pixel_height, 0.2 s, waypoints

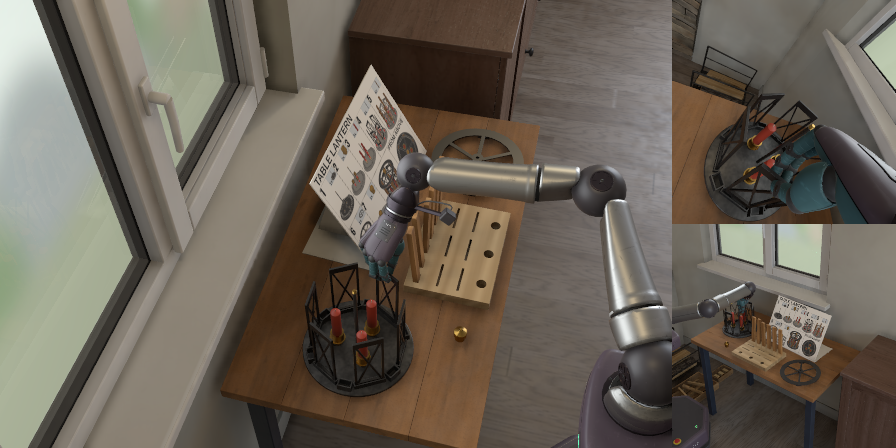R 29 1439 1064, -1 100 1, -65 0 -76, 0, tips 16 38 124, 24 54 126, 8 52 125, -10 43 56, -22 42 51. Base. Camera 1631, -4 77 64, 100 5 0

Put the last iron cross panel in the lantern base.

R386273189500499500499t500513495i499495498m498492496r500500500l501499501 B500500500
